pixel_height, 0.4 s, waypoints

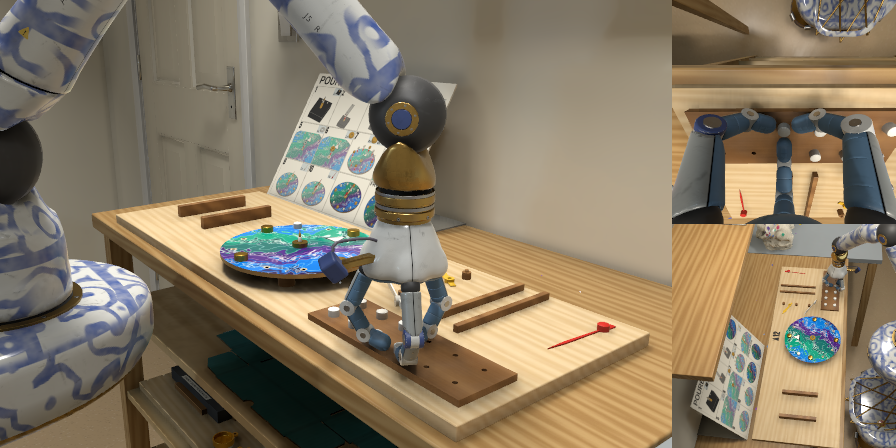R 66 328 645, -1 100 0, -11 0 99, 21, tips 0 -19 132, 16 9 132, -16 10 132. Base. Camera 355, 0 28 96, 100 1 0

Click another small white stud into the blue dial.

R399351026500500500491t500505500i496498500m504498500 B500500500
